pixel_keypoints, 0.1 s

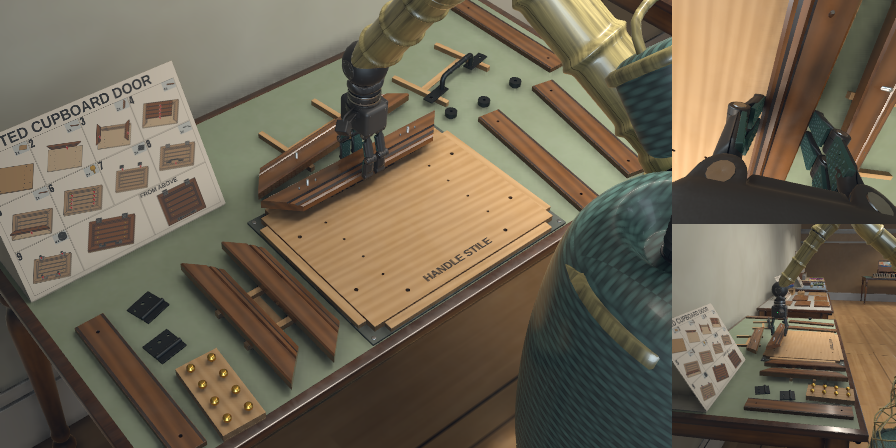R 52 -132 1971, -1 71 71, -62 -56 55, 58. Base. Camera 1361, 1 -71 -70

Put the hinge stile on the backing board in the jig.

R527330501535414502515388499
